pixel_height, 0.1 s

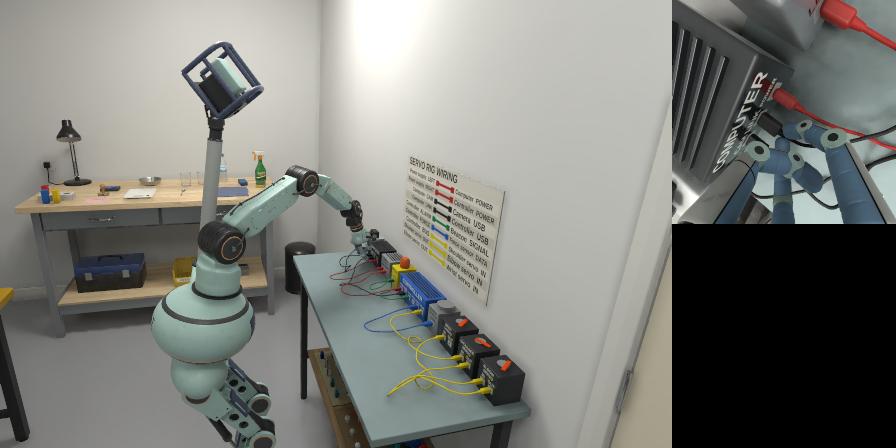R 164 752 1787, 34 94 10, -90 35 -24, 16, tips 0 27 100, 9 3 144, -10 3 144. Base. Camera 795, 1 32 95, 100 -3 0

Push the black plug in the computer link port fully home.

R366256043500500500512t500500499i508505499m492505499 B500500500
